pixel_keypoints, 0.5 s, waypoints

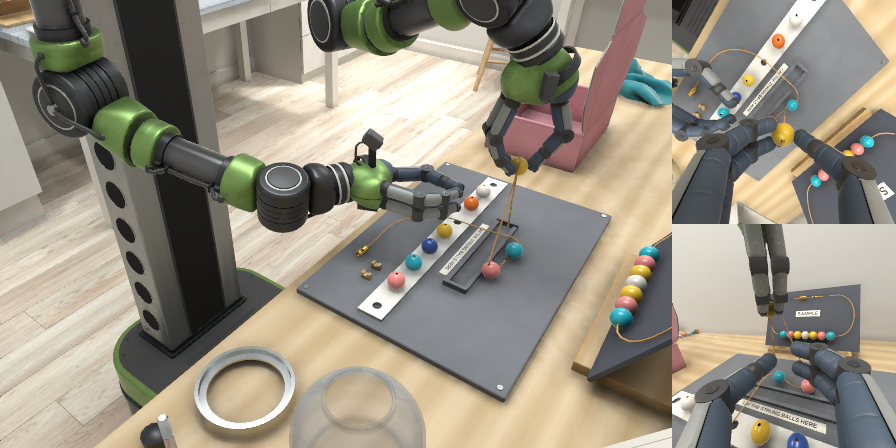R 161 -43 765, 97 15 -21, -26 57 -78, 14, tips 0 -16 146, 12 15 146, -12 15 146. L 246 -85 729, 0 81 59, 100 1 0, 17, tips 0 18 145, 12 -16 146, -12 -15 146. Base. Camera 523, 0 -81 -59

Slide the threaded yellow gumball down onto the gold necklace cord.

R558425517641433516639454512t500501500i500501500m500500500 L706270503695400503679400503t500496499i500503499m500504499 B500500500
